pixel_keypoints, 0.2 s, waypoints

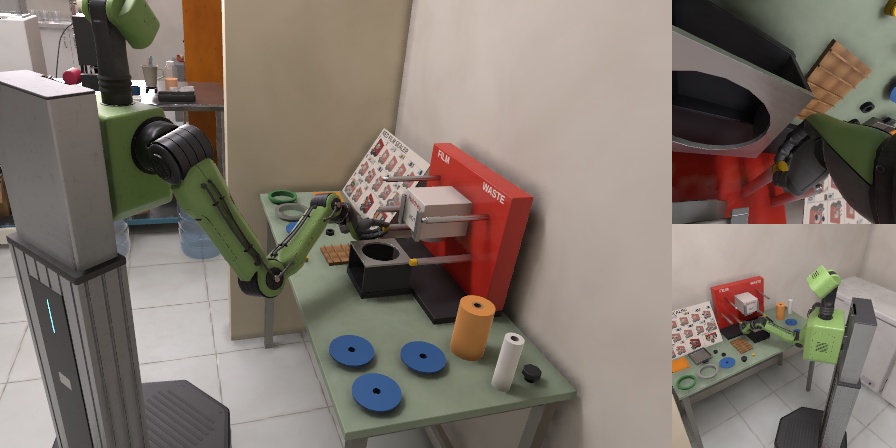R 142 11 1466, 96 -6 28, -20 58 79, 8, tips 16 32 124, 24 56 125, 6 55 125, -10 43 55. Base. Camera 775, 8 -89 -44

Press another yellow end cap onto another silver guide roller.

R508508500549499498545509503t500499500i500501500m500501500r500500500 B500500500
